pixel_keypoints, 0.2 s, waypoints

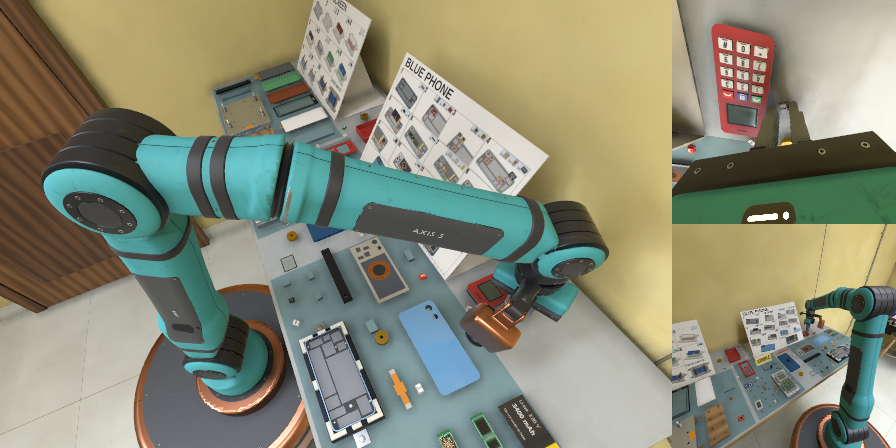R 331 158 622, 15 61 77, 72 47 -51, 16. Camera 646, -15 -61 -77

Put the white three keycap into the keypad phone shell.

R698580499670620497686635502
